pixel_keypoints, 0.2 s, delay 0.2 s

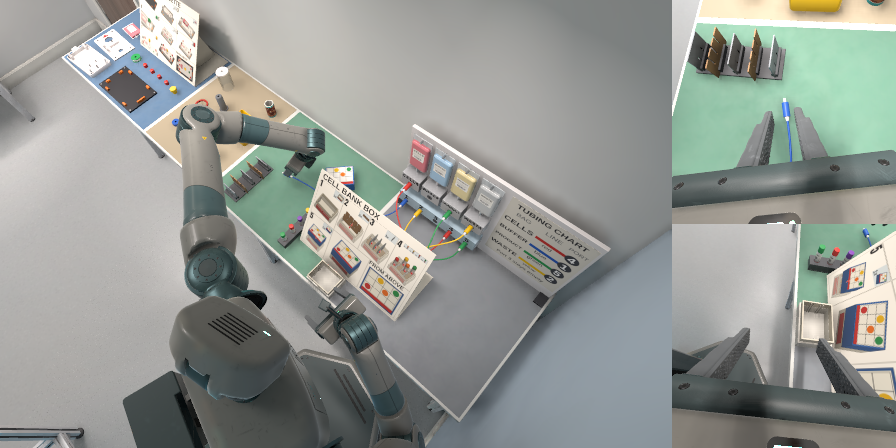R -36 236 1215, -35 -7 93, 71 -67 22, 104. L -164 -197 1496, -37 19 91, 49 -79 36, 32. Camera 2148, -8 -45 -89

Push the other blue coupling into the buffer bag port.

R501636500 L461407526456415524449430525
